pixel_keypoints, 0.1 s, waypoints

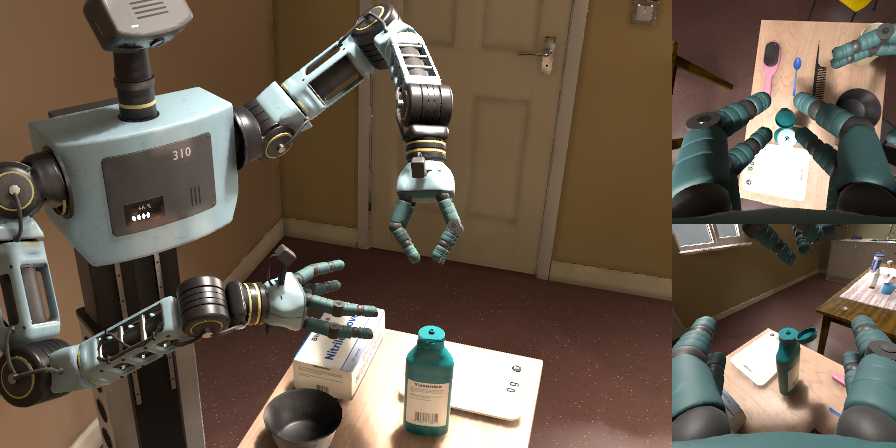R 20 110 1125, 92 -2 38, 35 45 -82, 112, tips 19 -66 131, 19 66 131, -19 66 131, -19 -66 131. L 131 43 1103, -2 99 -12, -97 1 26, 18, tips 19 16 131, 19 -19 131, -19 -19 131, -19 19 131. Camera 1795, -1 -89 -46

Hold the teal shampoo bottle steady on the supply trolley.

R463625571529600553546671552t500500500i500500500m500500500r500500500 L585503464575626481593628481t500495500i500506500m500506500r500493500
